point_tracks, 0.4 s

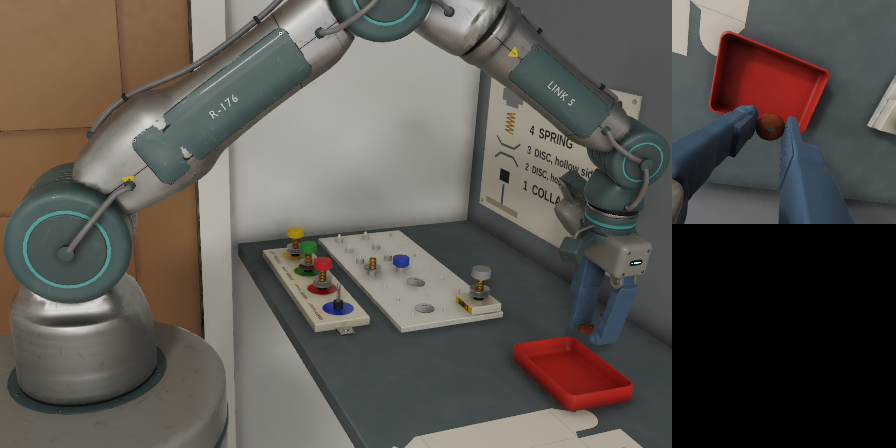R 340 134 980, -7 90 43, -34 -43 84, 31. Base. Camera 517, 2 -94 -33
0: (602.3, 243.1, 0.928)
1: (594.3, 330.8, 0.959)
2: (571.0, 310.8, 1.001)
base: (0.000, 0.000, 0.000)

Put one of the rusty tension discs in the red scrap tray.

0: (595.4, 260.2, 0.929)
1: (585.8, 345.9, 0.963)
2: (565.5, 327.0, 1.001)
